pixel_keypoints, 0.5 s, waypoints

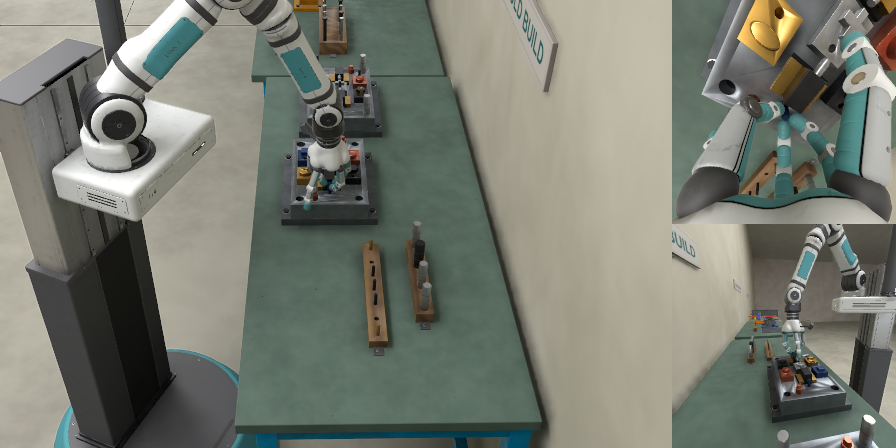R -17 -105 2009, 1 64 76, 96 22 -19, 11, tips 0 -13 146, 91 -30 144, 9 12 146, -8 11 145, -91 -29 144. Base. Camera 2164, 1 -77 -64

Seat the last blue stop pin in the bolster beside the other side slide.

R493385493485429497499434496t500494500i522494486m501502501r497504500l479493486 B500500500
